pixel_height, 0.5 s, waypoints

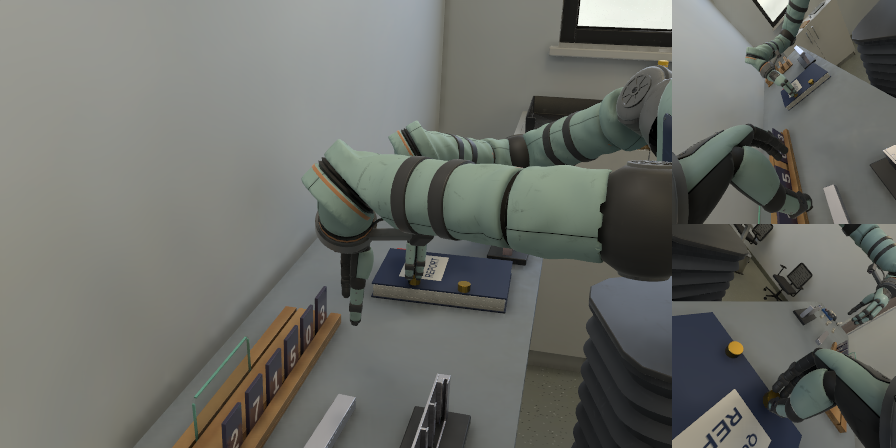R 130 522 1166, -1 100 1, -11 1 -99, 7, tips 11 29 105, 18 47 104, 3 49 105. L 24 417 844, 0 100 0, 1 0 -100, 55, tips 12 -5 104, 18 -73 105, 4 -73 105. Base. Camera 571, 0 35 94, 100 -1 0

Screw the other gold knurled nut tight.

R413277038498632500500t501502500i500504502m500500500 L352301153500500500501t500501500m500500499 B500500500
